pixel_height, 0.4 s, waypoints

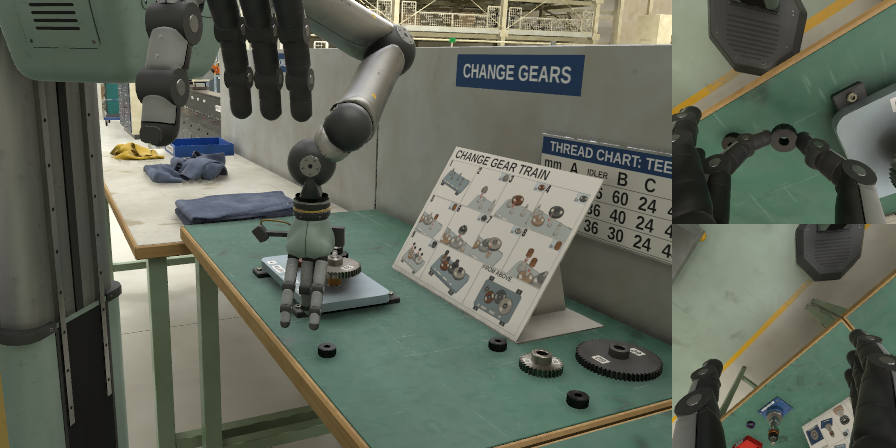R -67 28 400, 0 100 0, 28 0 96, 126, tips 0 -75 145, 23 74 147, 0 74 147, -23 74 147. L -33 393 1011, 1 100 0, 18 -1 98, 21, tips 0 20 144, 23 -87 140, 0 -19 146, -23 -90 139. Base. Camera 450, 0 25 97, 100 -2 0

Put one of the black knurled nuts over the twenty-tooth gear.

R225101423500500500500 L312253110500410500485t500477490i500505503m500535482r500506503 B500500500
